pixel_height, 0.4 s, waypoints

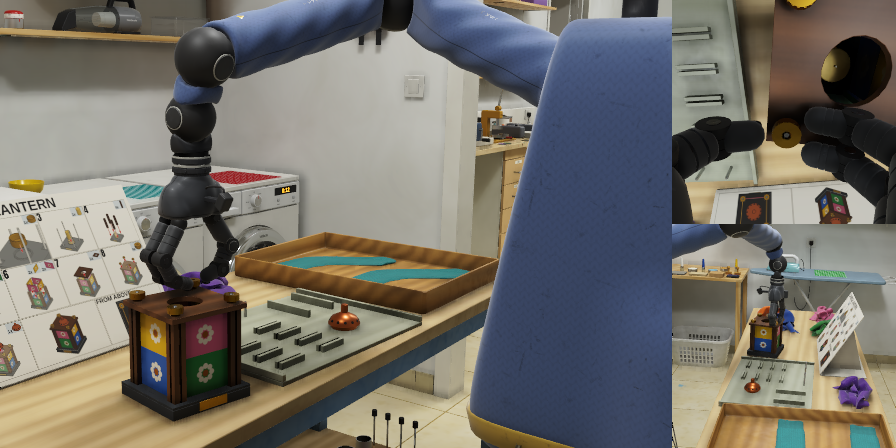R -219 348 1280, 0 100 0, -69 0 -72, 29, tips 0 -27 158, 15 25 160, -15 25 160. Camera 506, 0 19 98, 100 -2 0

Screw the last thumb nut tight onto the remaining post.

R192283158500408500501t500500500i500500500m500500500
